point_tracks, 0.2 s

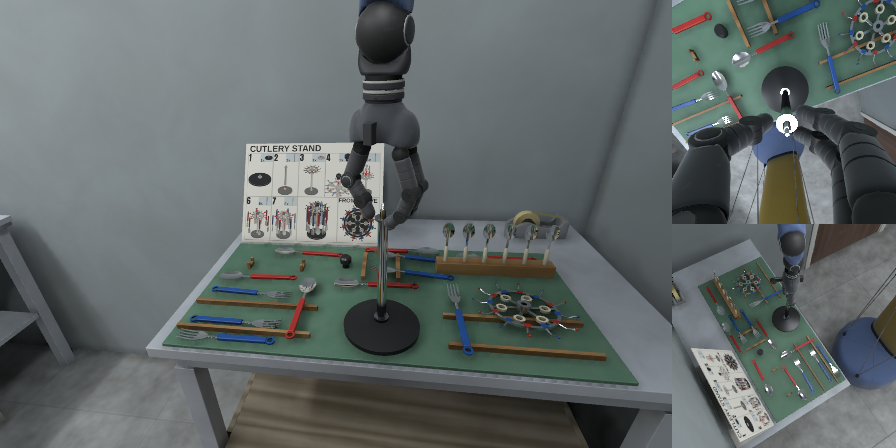R 77 -22 580, 5 89 44, 83 21 -52, 27, tips 0 -25 177, 15 24 178, -15 24 178. Base. Camera 504, -5 -89 -44
0: (381.8, 138.5, 0.527)
1: (368.5, 207.4, 0.592)
2: (393.4, 212.8, 0.568)
3: (0.000, -0.025, 0.177)
4: (0.015, 0.024, 0.178)
5: (-0.015, 0.024, 0.178)
base: (0.000, 0.000, 0.000)

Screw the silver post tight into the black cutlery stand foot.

0: (382.2, 138.6, 0.526)
1: (367.3, 209.9, 0.583)
2: (395.2, 210.7, 0.575)
3: (0.000, -0.025, 0.176)
5: (-0.015, 0.023, 0.178)
